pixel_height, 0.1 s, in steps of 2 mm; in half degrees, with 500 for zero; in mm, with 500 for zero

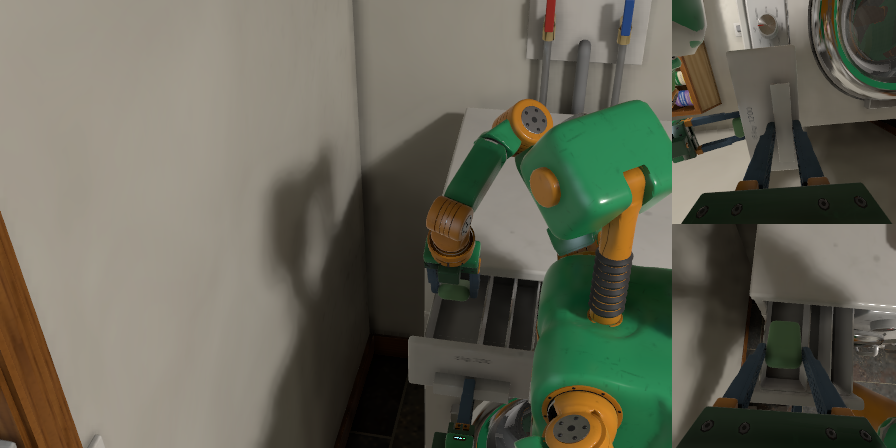R 136 956 1110, 9 91 40, 97 1 -25, 52. L 147 1072 985, 23 1 97, 0 100 -1, 24. Camera 1827, -4 59 81, 100 6 0

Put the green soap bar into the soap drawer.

R457292429500500500497 L468393378500500500476
